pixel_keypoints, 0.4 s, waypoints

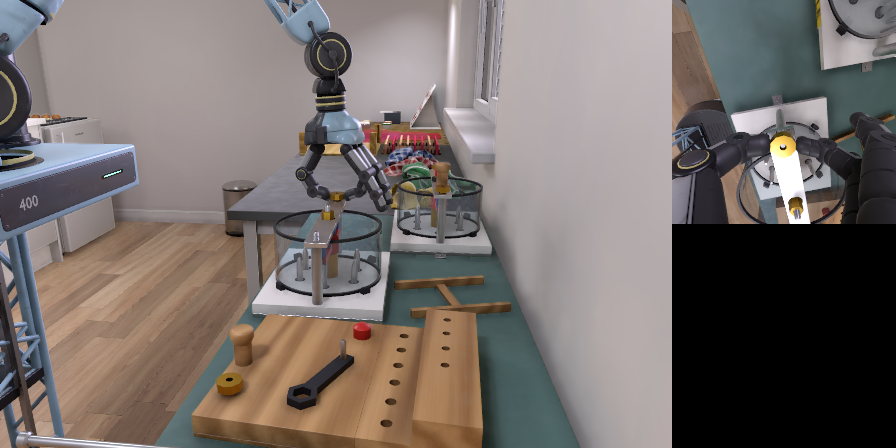R 4 -52 1080, 7 96 27, 93 3 -36, 28, tips 0 -28 157, 30 94 176, 0 23 160, -30 100 175. Camera 406, -1 -96 -29

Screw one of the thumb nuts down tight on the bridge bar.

R498373502493459510509465485t500495500i500504498m500505500r500503498
